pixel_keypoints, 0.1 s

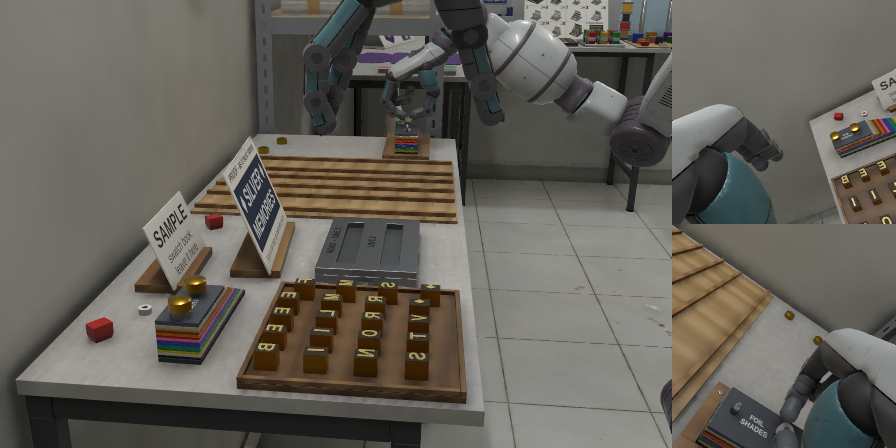R 156 -230 1658, -2 94 34, -99 -6 11, 2, tips 24 41 134, 27 70 136, 9 55 83. L 62 -100 648, 1 94 34, 100 -2 4, 119, tips 22 14 152, 30 -130 154, 6 -130 154. Base. Camera 415, 0 -94 -34

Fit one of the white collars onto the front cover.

R572266502573348502566347501t501504499i501496498m500500500 L575121500650323501490327500 B500500500
